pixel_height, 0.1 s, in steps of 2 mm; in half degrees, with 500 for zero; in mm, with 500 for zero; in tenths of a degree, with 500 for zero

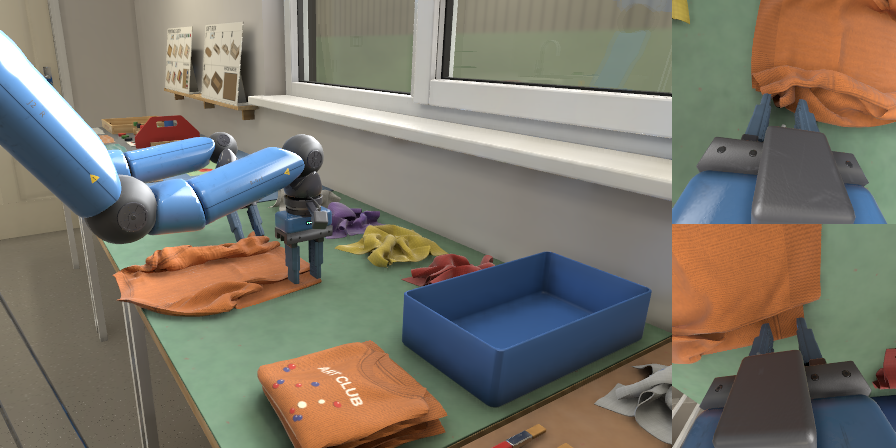R -58 407 925, 0 100 0, 85 0 53, 36. L -191 399 1118, 34 77 -54, -84 0 -54, 36. Base. Camera 1209, 0 32 95, 100 0 0

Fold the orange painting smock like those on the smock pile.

R303273401 L249234405500500500494 B500500500
